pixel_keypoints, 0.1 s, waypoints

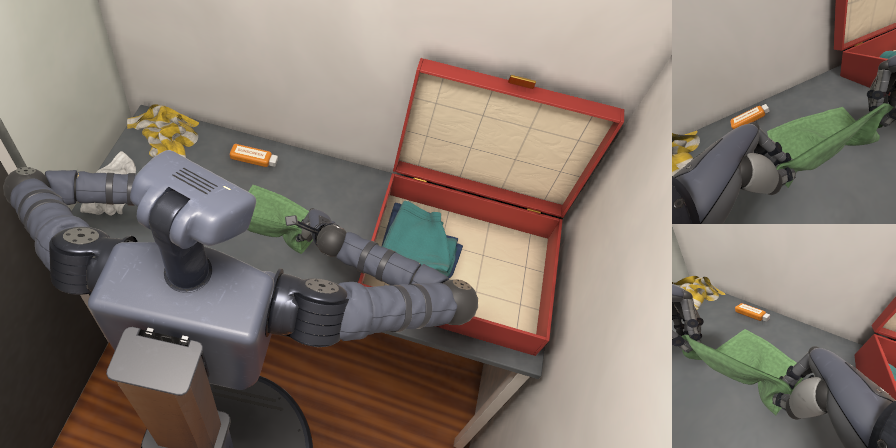R -92 27 1648, -48 41 78, 20 -81 55, 0, tips 15 37 125, 21 51 126, 8 48 126, -12 47 122, -28 49 109. L -273 -28 1670, 28 64 71, -40 75 -52, 0, tips 16 -38 125, 22 -50 126, 4 -48 126, -12 -47 122, -28 -49 109. Base. Camera 1484, 7 -55 -83

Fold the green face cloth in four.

R484487500t505535482i498479490m497490494r500500500l500500500 L376438500394490499398478501t503466483i496519491m501510494r500500500l500499500 B500500500
